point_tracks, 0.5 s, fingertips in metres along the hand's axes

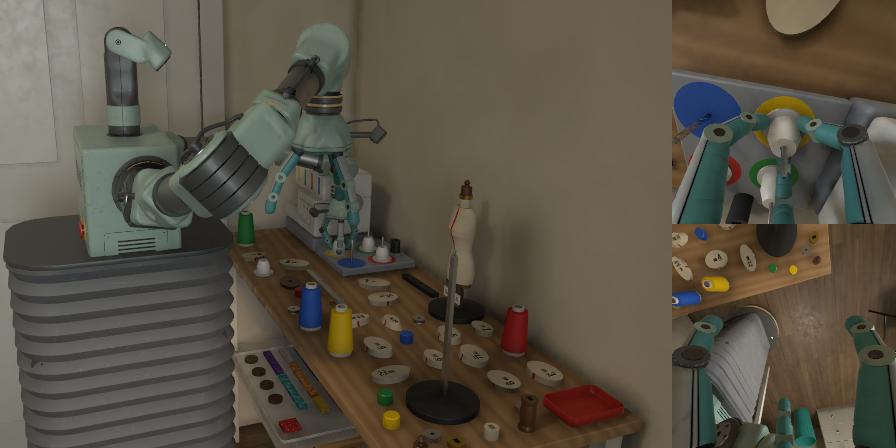R -24 -31 1117, -3 96 30, -37 27 -89, 142, tips 0 -82 147, 71 41 147, -71 41 147. L 10 66 2008, -3 96 29, -89 -16 43, 36, tips 0 26 146, 25 -12 147, -22 -13 147. Base. Camera 696, 3 -96 -29
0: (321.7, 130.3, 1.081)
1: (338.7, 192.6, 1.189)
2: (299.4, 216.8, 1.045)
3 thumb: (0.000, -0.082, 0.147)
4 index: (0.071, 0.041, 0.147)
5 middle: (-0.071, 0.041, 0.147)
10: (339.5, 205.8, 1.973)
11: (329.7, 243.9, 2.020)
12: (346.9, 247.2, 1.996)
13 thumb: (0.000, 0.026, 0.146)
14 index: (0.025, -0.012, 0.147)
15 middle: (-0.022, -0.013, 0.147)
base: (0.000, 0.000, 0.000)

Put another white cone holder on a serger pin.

10: (339.5, 205.8, 1.973)
11: (327.6, 243.4, 2.023)
12: (349.1, 247.5, 1.993)
13 thumb: (0.000, 0.033, 0.147)
14 index: (0.029, -0.017, 0.147)
15 middle: (-0.028, -0.017, 0.147)
